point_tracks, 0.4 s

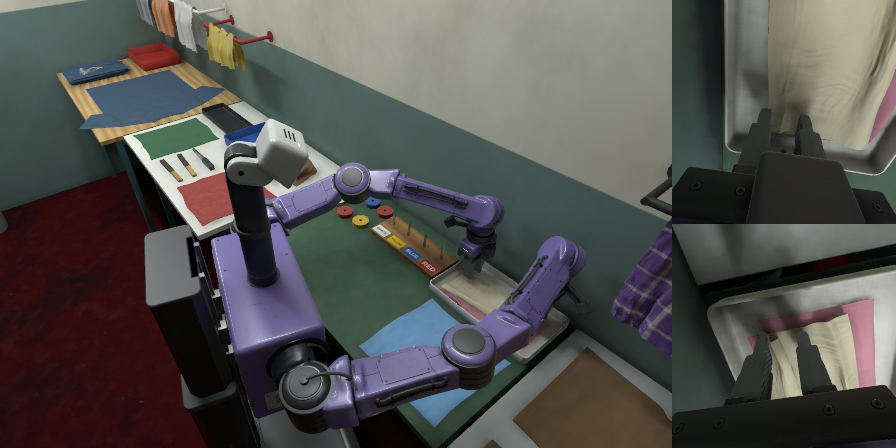R 500 231 1048, 6 76 65, -81 42 -42, 28. L 380 128 1177, 6 76 64, -80 42 -42, 28. Base. Camera 887, -3 -78 -63
0: (549.1, 283.6, 0.971)
1: (542.0, 310.8, 1.058)
2: (530.2, 320.8, 1.038)
10: (477.8, 237.2, 1.100)
11: (465.3, 273.1, 1.167)
12: (476.8, 265.1, 1.187)
base: (0.000, 0.000, 0.000)

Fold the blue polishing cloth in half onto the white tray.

0: (544.9, 278.6, 0.924)
1: (538.1, 307.4, 1.012)
2: (524.5, 318.7, 0.990)
10: (470.5, 231.1, 1.053)
11: (456.9, 269.3, 1.119)
12: (470.2, 260.3, 1.142)
